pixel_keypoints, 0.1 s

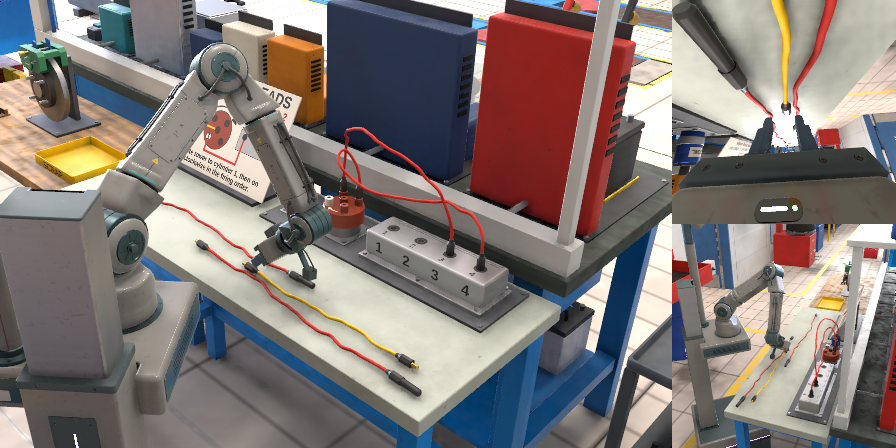R -165 78 1740, -51 35 79, -71 35 -61, 31. Base. Camera 983, 1 -87 -49

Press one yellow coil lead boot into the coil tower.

R447518506430539504415550507 B500500500
